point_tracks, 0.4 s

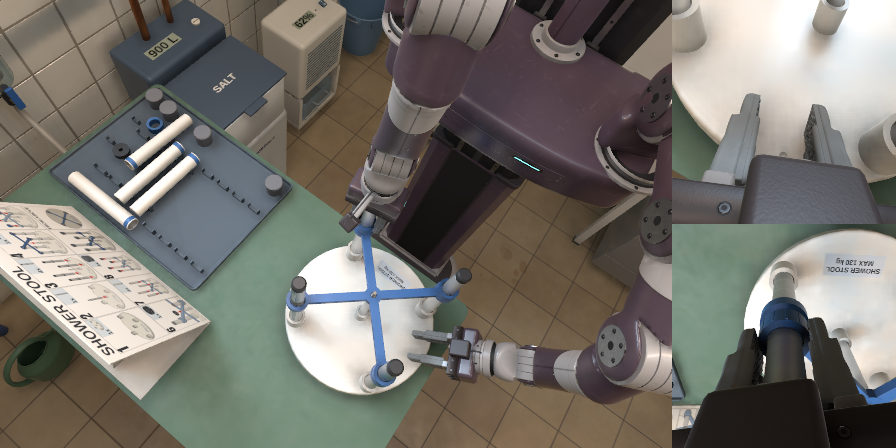R 60 -9 851, -11 41 90, 89 45 -10, 37. L 166 252 924, -86 -3 50, 27 -86 43, 36. Base. Camera 968, 10 -42 -90
0: (378.8, 187.7, 0.743)
1: (353.0, 211.8, 0.854)
2: (380.1, 225.2, 0.848)
10: (475.6, 355.5, 0.864)
11: (418.6, 332.1, 0.936)
12: (413.2, 359.0, 0.912)
base: (0.000, 0.000, 0.000)

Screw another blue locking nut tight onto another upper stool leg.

0: (378.9, 189.0, 0.745)
1: (358.4, 210.6, 0.860)
2: (374.7, 228.5, 0.848)
10: (474.3, 355.1, 0.867)
11: (417.9, 332.0, 0.941)
12: (412.5, 358.8, 0.917)
